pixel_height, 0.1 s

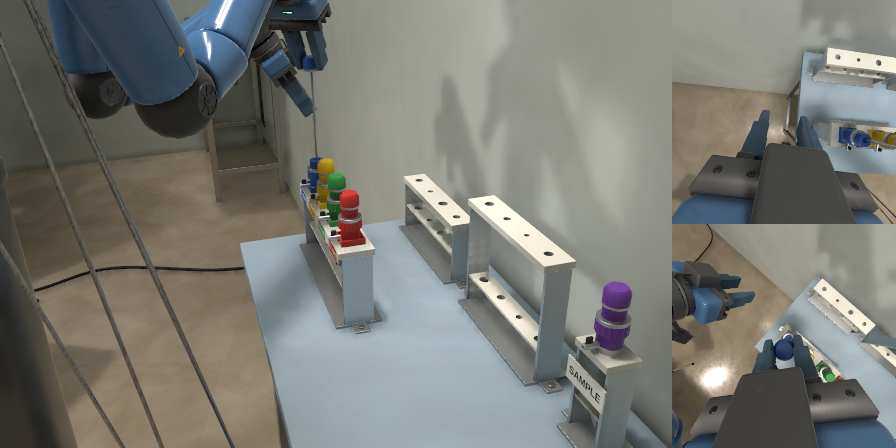R -52 216 1110, 18 90 40, 91 0 -41, 27. L -74 338 1276, 51 85 8, 17 -1 -99, 41. Base. Camera 584, -2 43 90, 100 4 0

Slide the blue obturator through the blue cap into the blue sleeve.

R310064358500500500473 L305104245 B500500500
